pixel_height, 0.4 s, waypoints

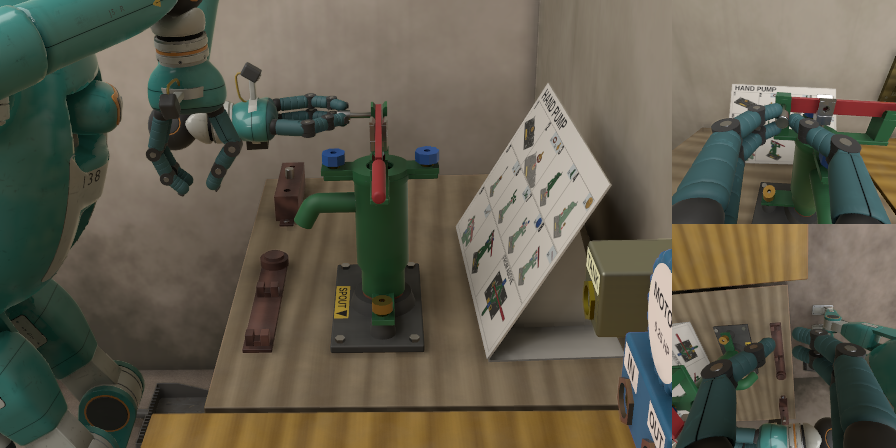R -186 462 1091, 1 100 0, -100 1 7, 18, tips 0 -18 146, 12 17 147, -12 17 146. L -19 475 1326, 100 -2 -2, -2 0 -100, 6, tips 0 13 145, 12 -10 147, -12 -10 147. Base. Camera 757, -2 44 90, 100 4 0

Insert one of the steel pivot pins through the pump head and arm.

R197177295500500500499t500499500i500500500m500500499 L351115283500500500494t500495498i500504498m500504499 B500500500
